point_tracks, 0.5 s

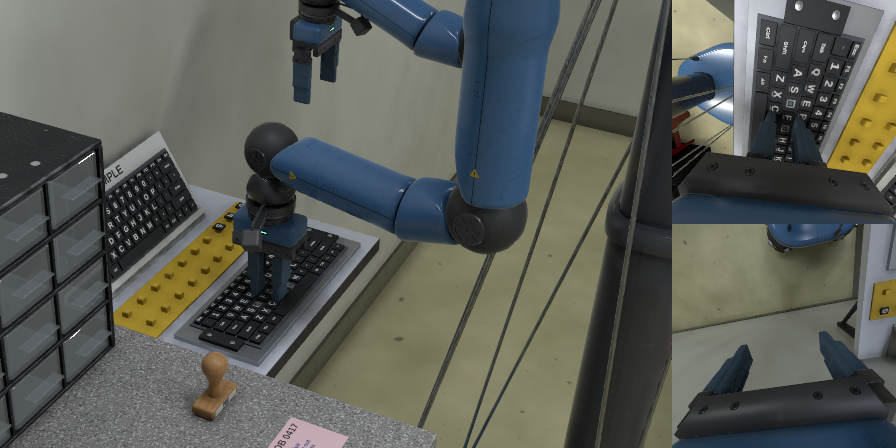R -36 -241 1940, -5 85 52, -42 45 -79, 94. L -97 91 1618, -5 85 52, -91 -26 33, 25. Base. Camera 952, 5 -85 -52
0: (317.4, 18.2, 1.878)
1: (328.4, 72.3, 1.985)
2: (299.8, 95.8, 1.896)
10: (269.5, 214.9, 1.555)
11: (253.8, 281.9, 1.625)
12: (281.6, 290.4, 1.610)
base: (0.000, 0.000, 0.000)

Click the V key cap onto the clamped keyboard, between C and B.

0: (317.0, 18.3, 1.878)
1: (328.1, 72.5, 1.985)
2: (299.5, 96.0, 1.896)
10: (268.2, 210.6, 1.554)
11: (252.6, 278.0, 1.623)
12: (280.5, 286.0, 1.609)
